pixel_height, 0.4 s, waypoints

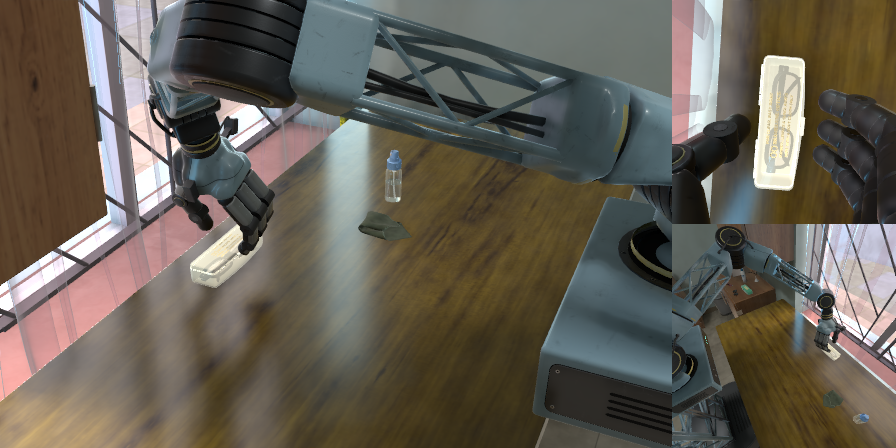R -175 675 1243, 13 94 33, 92 1 -38, 63, tips 0 -44 176, 30 40 178, 0 43 178, -30 42 178. Camera 752, 0 48 88, 100 0 0

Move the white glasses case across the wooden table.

R241194142500500500506t500496500i500504500m500502500r500502500
